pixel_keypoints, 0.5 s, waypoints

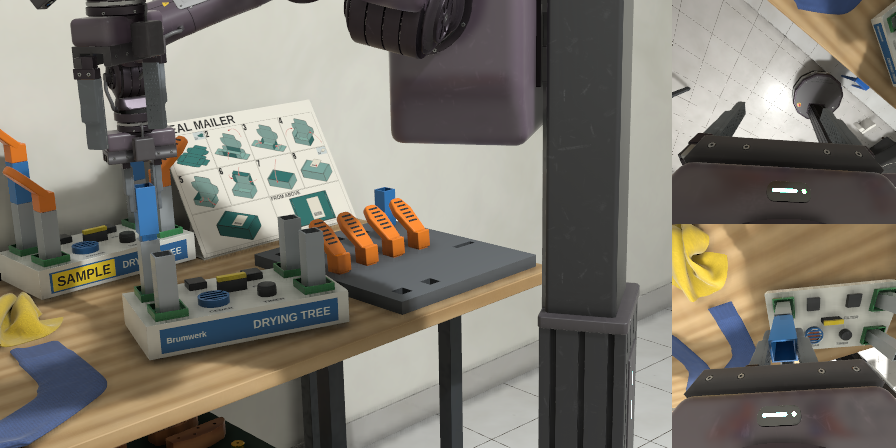R -312 -35 1684, 4 96 26, 92 -14 37, 31. L -225 -105 1120, 5 96 27, 36 -26 90, 110. Base. Camera 616, -4 -96 -26

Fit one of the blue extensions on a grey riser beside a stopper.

R303370502290482500329473503 L282188500 B500500500
